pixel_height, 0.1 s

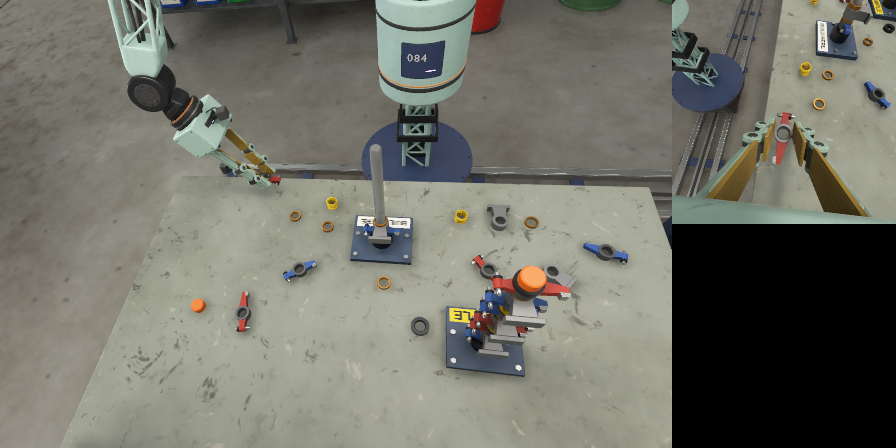R -311 764 659, 49 87 -9, -17 -1 -98, 34. Camera 837, -12 84 53, 99 14 0

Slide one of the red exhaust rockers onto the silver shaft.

R260163124501486500466
